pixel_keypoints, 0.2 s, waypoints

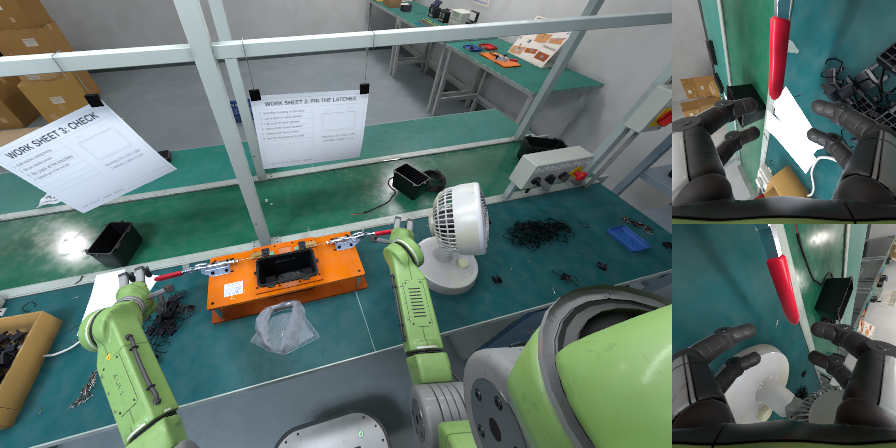R 208 43 868, 20 -13 97, 16 -97 -17, 56, tips 18 -36 136, 18 36 136, -18 36 136, -18 -36 136. L -531 182 748, -38 -8 92, 31 93 21, 55, tips 18 36 136, 18 -36 135, -18 -36 136, -18 35 136. Base. Head -14 49. Camera 1540, 0 -66 -75

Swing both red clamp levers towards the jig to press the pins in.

R561518532558522527562493529t500501500i500500500m500500500r500500500 L303600534321595528311566531i500500500m500500500r500500500 B500500500
